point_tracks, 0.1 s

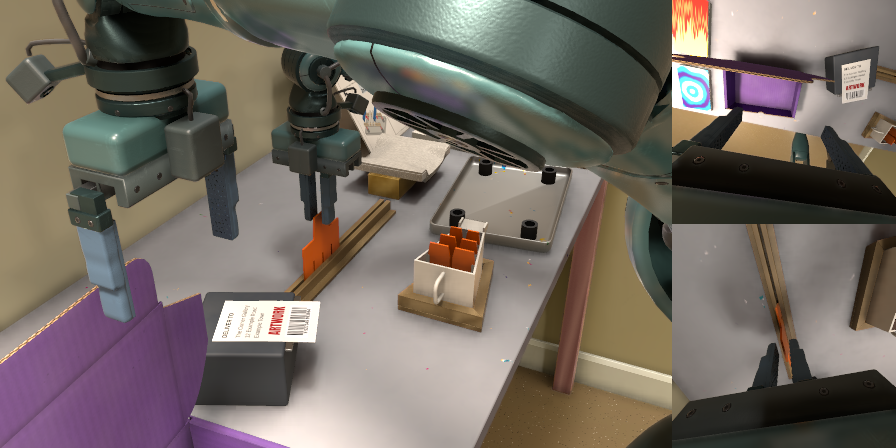R -23 -16 965, 4 87 49, 88 20 -43, 17. L -118 26 514, 4 87 48, 47 -44 76, 110. Base. Camera 555, -4 -87 -48
0: (314.1, 129.8, 0.906)
1: (307.1, 208.6, 0.973)
2: (330.2, 213.8, 0.957)
10: (147.7, 101.8, 0.456)
11: (226.9, 219.3, 0.564)
12: (111.3, 304.9, 0.465)
base: (0.000, 0.000, 0.000)

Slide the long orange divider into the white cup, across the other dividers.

0: (314.7, 131.8, 0.908)
1: (307.5, 210.3, 0.974)
2: (330.5, 215.6, 0.959)
10: (147.6, 102.0, 0.456)
11: (226.8, 219.6, 0.564)
12: (111.2, 305.2, 0.464)
